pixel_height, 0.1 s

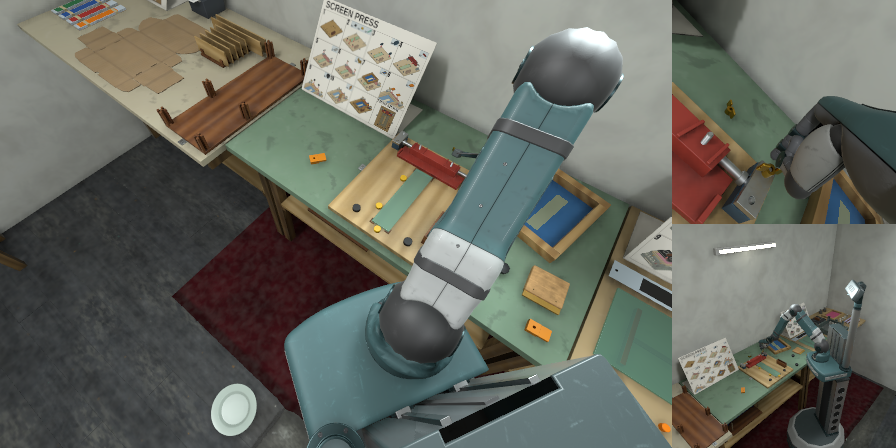R 428 710 612, 9 99 14, 53 -17 83, 0, tips 21 44 80, 18 47 124, 6 44 74. Base. Camera 766, 0 87 50, 100 0 0

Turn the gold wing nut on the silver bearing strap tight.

R481166049500501500500t500500500i499501500m500499500 B500500500
